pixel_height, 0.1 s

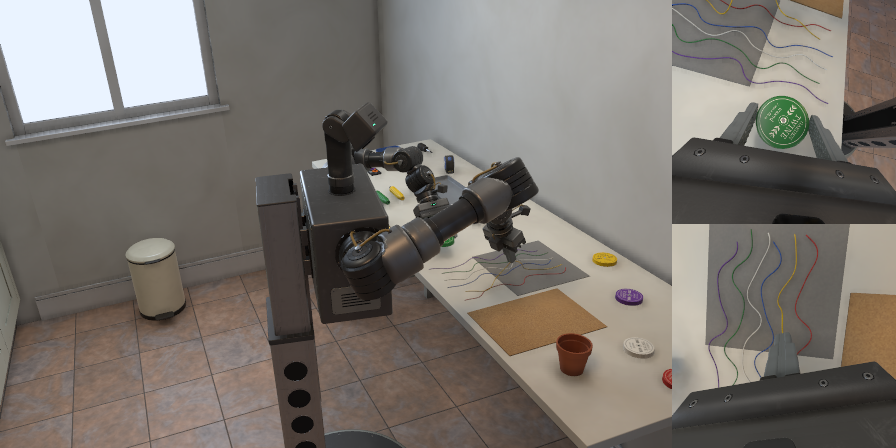R 440 944 1659, 32 91 26, 59 2 -81, 0. L 271 959 1845, 27 71 -65, -93 0 -38, 69. Base. Camera 1019, -3 43 90, 100 7 0

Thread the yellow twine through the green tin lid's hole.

R510252092504480496500 L444232075500500500486 B500500500
